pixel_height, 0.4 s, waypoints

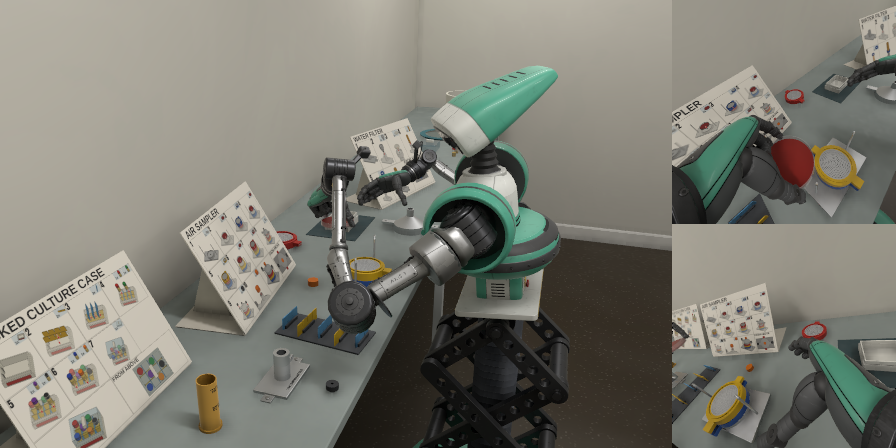R 136 648 1842, -27 57 -77, -94 0 33, 96, tips 15 -25 115, 21 119 116, 4 119 118, -13 120 113, -28 116 93. L -2 580 1531, 30 91 29, 70 0 -72, 59, tips 15 3 125, 15 -95 126, 6 -45 62, -10 -42 56, -22 -42 51. Base. Camera 828, 0 36 93, 100 1 0

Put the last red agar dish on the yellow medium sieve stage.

R381201180500499500500t500500500i500501500m500501500r500500500l500500500 L358216218501500499485t499492501i500508501m500500500r500500500l501500500 B500500500
